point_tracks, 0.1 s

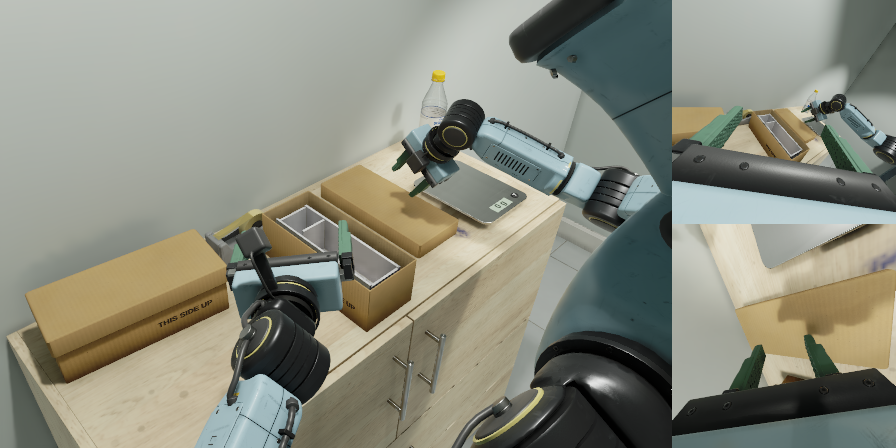R 148 -94 1228, -37 40 84, 54 83 -16, 55. L -51 16 720, 0 -52 85, 99 -11 -6, 110. Camera 782, 2 -79 -61
0: (435.2, 148.7, 1.127)
1: (395.9, 163.3, 1.234)
2: (415.8, 192.6, 1.222)
10: (286.7, 297.7, 0.618)
11: (346.1, 230.6, 0.716)
12: (241.4, 241.7, 0.724)

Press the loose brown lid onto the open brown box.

0: (433.3, 151.9, 1.134)
1: (394.2, 166.1, 1.240)
2: (414.1, 195.2, 1.228)
10: (286.7, 297.8, 0.618)
11: (346.2, 230.6, 0.716)
12: (241.5, 241.7, 0.724)
